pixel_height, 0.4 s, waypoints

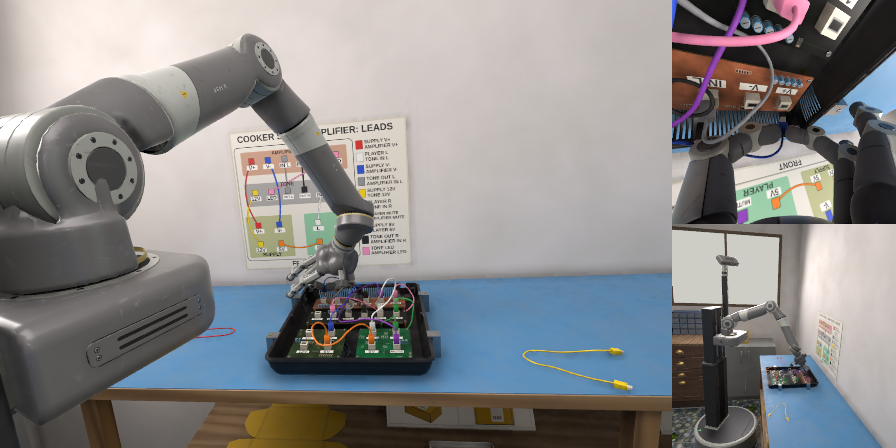R -66 380 1002, -36 80 48, -93 -29 -22, 4, tips 0 -16 159, 30 94 177, 0 12 161, -30 94 177. Base. Camera 437, -2 19 98, 100 8 0

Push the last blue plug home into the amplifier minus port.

R322290048501484495496t500507496i500499500m500490495r500499500 B500500500
